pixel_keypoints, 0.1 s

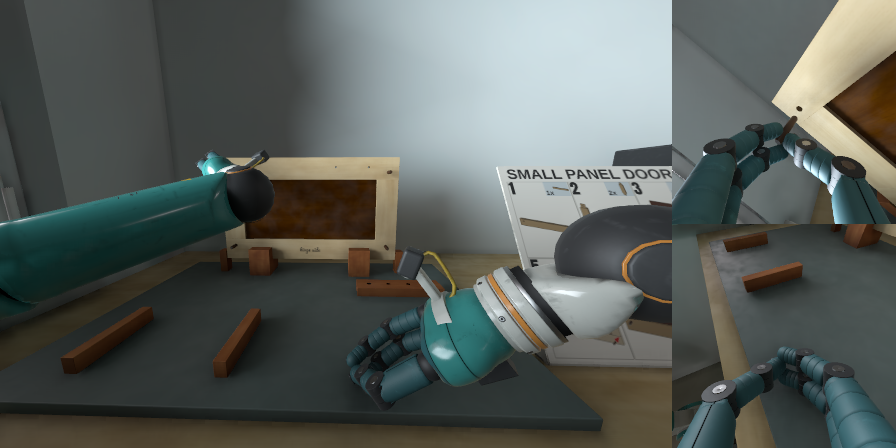R 31 159 248, -68 58 44, 43 -18 89, 0, tips 0 -7 144, 12 2 146, -12 1 143. L -250 -105 478, -56 -28 77, 42 71 57, 0, tips 0 7 145, 12 -9 146, -12 -2 144. Base. Head 3 10. Camera 236, 0 -98 -18

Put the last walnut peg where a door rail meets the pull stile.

R626676506524747499530725499t500501499i500500500m500503504 L397438515388434513379418505t500492496i500513494m500503499 B500500500 E500500
